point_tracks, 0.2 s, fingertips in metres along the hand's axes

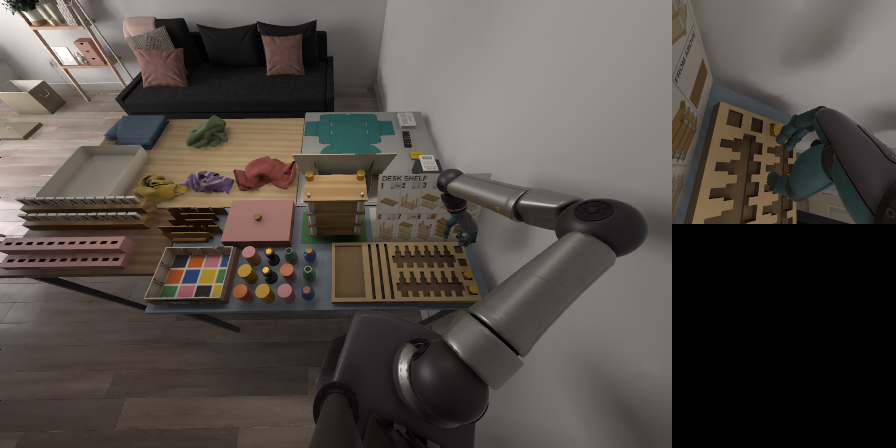R 426 53 810, -15 71 68, 90 38 -20, 38, tips 15 21 124, 24 74 126, 6 73 125, -10 41 66, -22 40 59. Camera 869, 0 -53 -84
0: (471.7, 212.9, 0.728)
1: (444.9, 234.4, 0.816)
2: (461.0, 240.7, 0.805)
3 thumb: (0.015, 0.021, 0.124)
4 index: (0.024, 0.074, 0.126)
5 middle: (0.006, 0.073, 0.125)
6 ring: (-0.010, 0.041, 0.066)
7 little: (-0.022, 0.040, 0.059)

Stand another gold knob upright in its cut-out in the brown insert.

0: (456.9, 194.6, 0.721)
1: (432.3, 219.1, 0.808)
2: (448.6, 222.9, 0.803)
3 thumb: (0.015, 0.020, 0.124)
